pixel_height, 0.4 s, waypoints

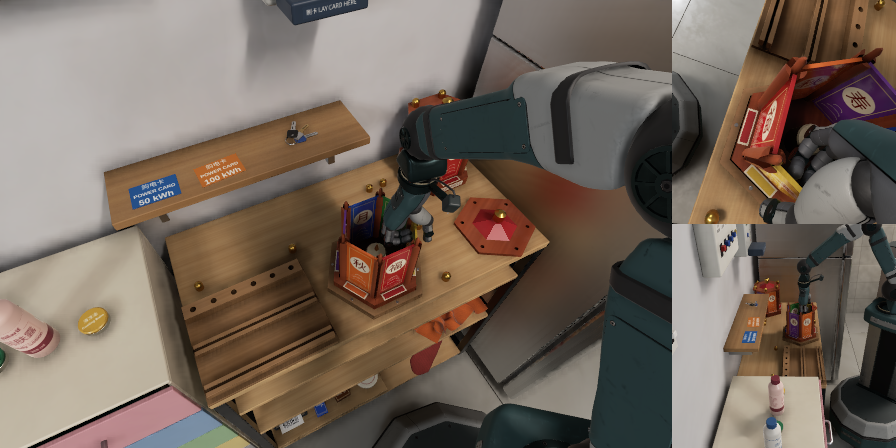R 158 587 410, 60 80 0, -80 60 1, 13, tips 20 44 122, 23 71 98, 5 73 103. Base. Camera 730, -1 80 60, 100 1 0

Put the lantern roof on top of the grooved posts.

R424235142500500500509t497490502i500500500m500501500 B500500500
